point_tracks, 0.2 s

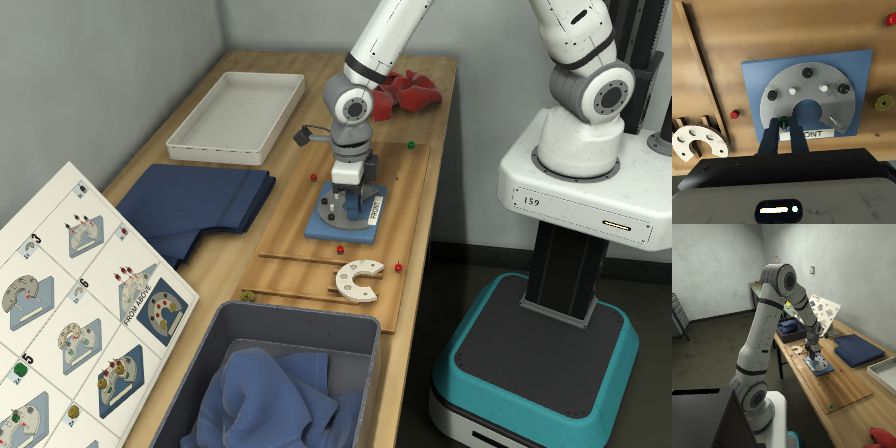R 34 -26 1117, 6 78 62, 22 -62 75, 15. Base. Camera 721, -6 -78 -62
0: (350.2, 152.9, 1.042)
1: (351.5, 214.3, 1.104)
2: (355.2, 203.0, 1.130)
base: (0.000, 0.000, 0.000)

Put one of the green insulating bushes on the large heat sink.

0: (350.3, 153.0, 1.042)
1: (350.7, 216.9, 1.098)
2: (356.0, 200.7, 1.135)
base: (0.000, 0.000, -0.001)
